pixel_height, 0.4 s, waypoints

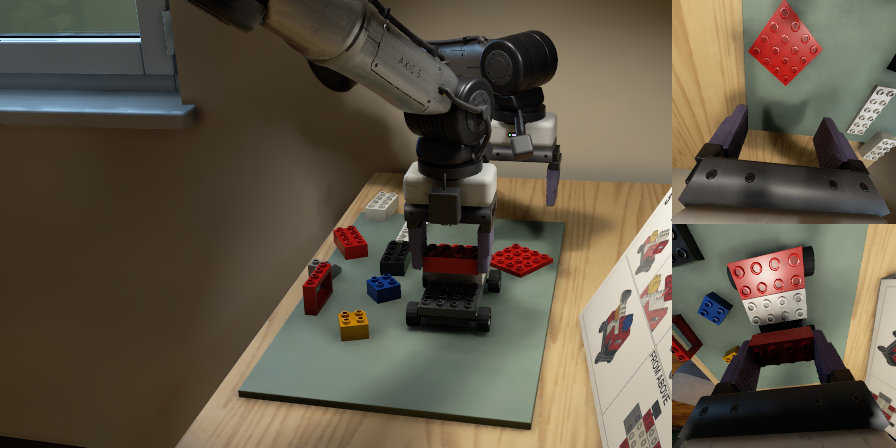R 104 448 972, 0 100 0, 96 0 -27, 63. L 214 454 1177, 0 100 0, -95 0 31, 80. Base. Camera 537, -2 38 92, 100 6 0

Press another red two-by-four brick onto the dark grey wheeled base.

R451264076500501501487 L516191082500500500500 B500500500
